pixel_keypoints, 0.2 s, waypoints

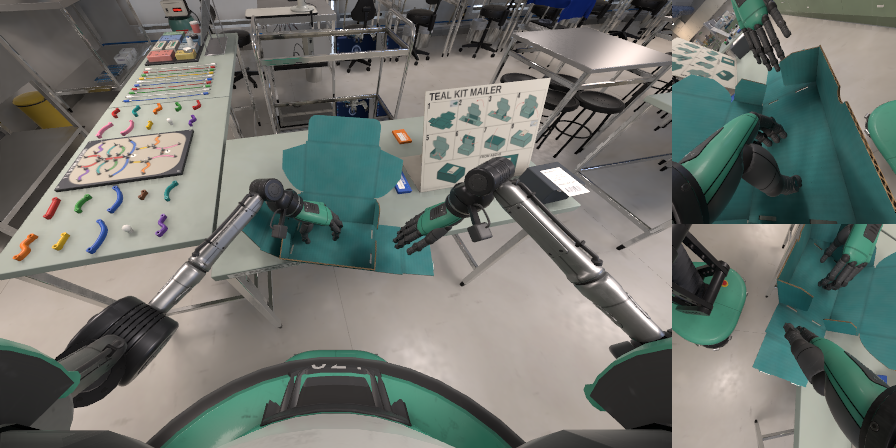R 255 59 553, 45 63 63, -84 5 54, 30, tips 55 104 74, 27 144 97, 4 154 102, -18 145 98, -40 123 86. L -42 40 643, 2 62 79, -98 17 -10, 62, tips 15 -8 124, 21 -85 125, 4 -86 126, -13 -86 122, -28 -88 109. Base. Head 0 50. Camera 1343, 0 -59 -81

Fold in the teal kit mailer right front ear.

R593487501611534504593534497t500500500i500499500m501500500r500501499l500501498 L481479503471524502496518502t500500500i500500500m500501501r500500500l500500500 B500500500
